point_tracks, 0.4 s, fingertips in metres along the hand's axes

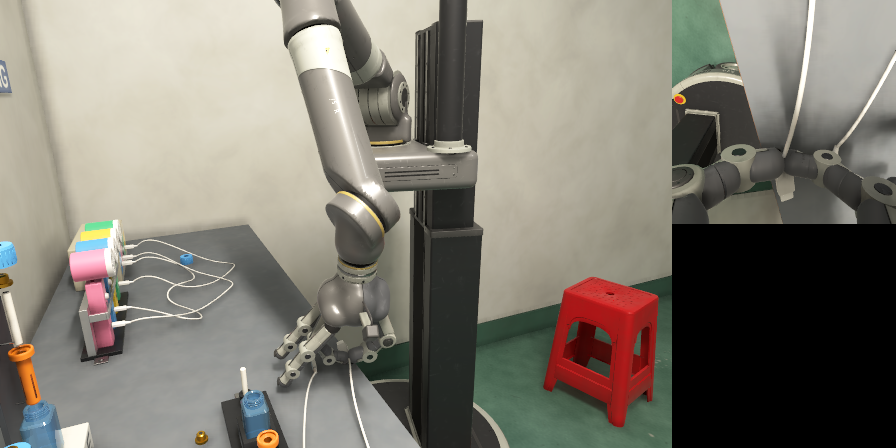R 19 228 779, -7 88 47, -98 2 -18, 0, tips 0 -11 157, 30 107 171, 0 8 160, -30 109 170. Base. Camera 462, -4 -96 -28
0: (352.3, 301.7, 0.723)
1: (352.2, 358.6, 0.781)
2: (340.5, 359.5, 0.777)
3 thumb: (0.000, -0.011, 0.157)
4 index: (0.030, 0.107, 0.171)
5 middle: (0.000, 0.008, 0.160)
6 ring: (-0.030, 0.109, 0.170)
base: (0.000, 0.000, 0.000)

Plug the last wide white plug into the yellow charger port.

0: (352.5, 299.8, 0.722)
1: (352.7, 356.7, 0.780)
2: (340.9, 357.6, 0.777)
3 thumb: (0.000, -0.004, 0.153)
4 index: (0.030, 0.104, 0.172)
5 middle: (0.000, -0.005, 0.152)
6 ring: (-0.030, 0.106, 0.172)
